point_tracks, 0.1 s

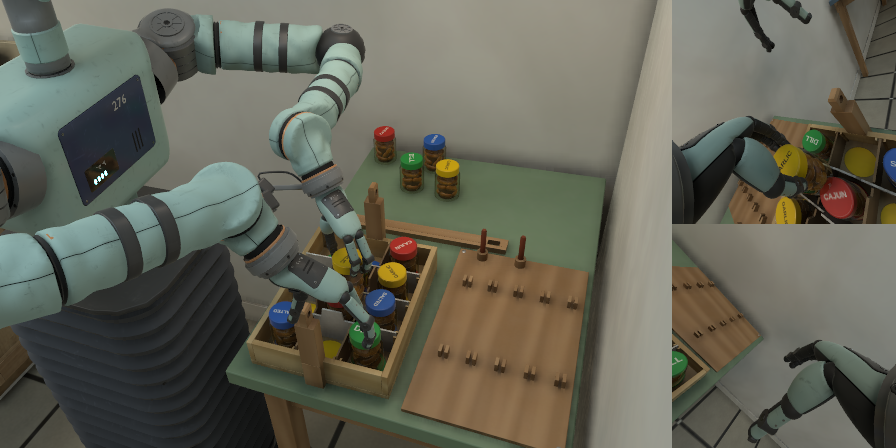R -7 124 742, 9 78 62, 93 17 -34, 81, tips 13 -10 103, 18 89 104, 3 90 105. L 15 57 938, 10 78 62, -62 -44 65, 41, tips 12 -11 104, 18 -64 105, 3 -66 106. Base. Camera 1624, -9 -78 -62
0: (319.0, 250.8, 0.667)
1: (291.7, 315.9, 0.759)
2: (368.2, 334.2, 0.725)
3: (0.013, -0.010, 0.103)
4: (0.018, 0.089, 0.104)
5: (0.003, 0.090, 0.105)
10: (337.6, 197.7, 0.863)
11: (332.7, 251.0, 0.958)
12: (357.8, 269.9, 0.918)
13: (0.012, -0.011, 0.104)
14: (0.018, -0.064, 0.105)
15: (0.003, -0.066, 0.106)
base: (0.000, 0.000, 0.000)

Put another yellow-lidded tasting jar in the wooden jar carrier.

0: (318.7, 251.0, 0.667)
1: (291.5, 316.1, 0.758)
2: (368.0, 334.4, 0.725)
10: (314.8, 213.2, 0.843)
11: (314.9, 268.6, 0.932)
12: (333.4, 283.7, 0.902)
13: (0.014, -0.037, 0.098)
14: (0.017, -0.049, 0.102)
15: (0.003, -0.056, 0.103)
